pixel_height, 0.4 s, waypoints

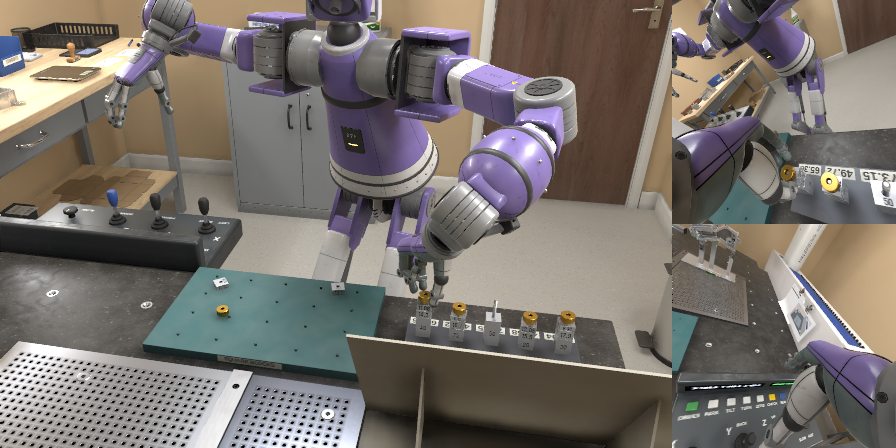R -409 422 1243, 0 100 0, -73 0 -68, 96, tips 15 -12 123, 21 106 124, 4 106 125, -13 107 122. L 138 585 825, 1 100 0, 40 0 -91, 30, tips 15 -24 124, 24 -69 125, 6 -70 125, -10 -40 66. Camera 695, -1 48 87, 100 1 0

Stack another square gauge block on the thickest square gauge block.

R143114272 L412274130500505500502t500501500i500499500m499500500r500500500
